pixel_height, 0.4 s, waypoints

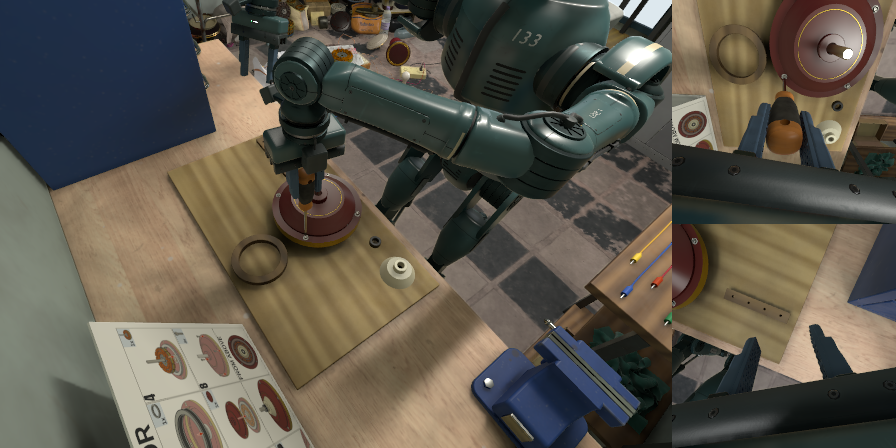R -144 474 738, -12 94 -33, -94 0 34, 54. L -17 453 388, 1 100 -1, 90 -1 44, 30. Base. Camera 667, 6 82 57, 100 -8 0

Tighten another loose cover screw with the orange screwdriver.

R256073193500500500500 L305186214500400500489 B500500500
